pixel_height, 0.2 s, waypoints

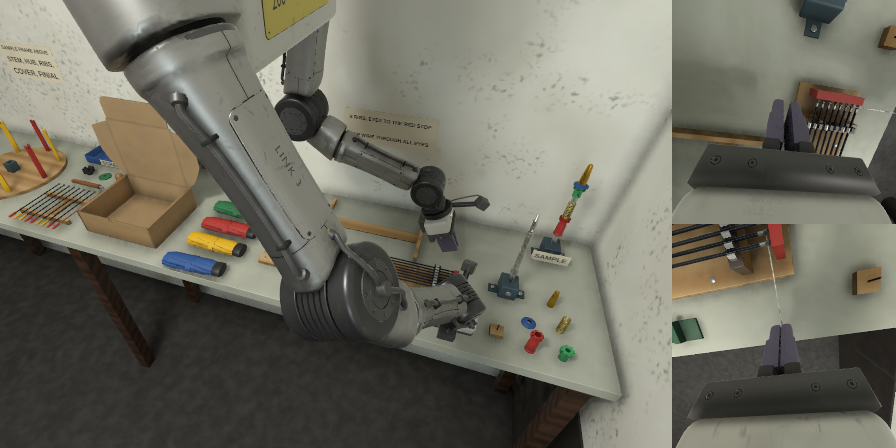R 227 695 492, 14 90 40, 95 0 -32, 0. L 275 669 700, 40 90 -14, -32 0 -95, 6. Base. Camera 742, 0 65 76, 100 1 0

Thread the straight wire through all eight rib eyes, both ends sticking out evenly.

R446317048500500500499 L448243073500500500502
